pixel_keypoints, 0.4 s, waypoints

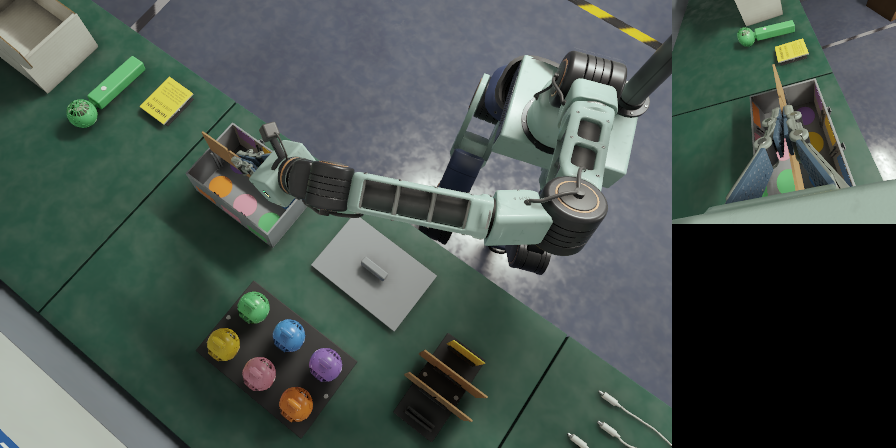R -176 -120 1006, -60 -23 77, 61 -75 25, 2. Base. Camera 1083, 0 -31 -95

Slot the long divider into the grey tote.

R445435535408421530414413528 B500500500
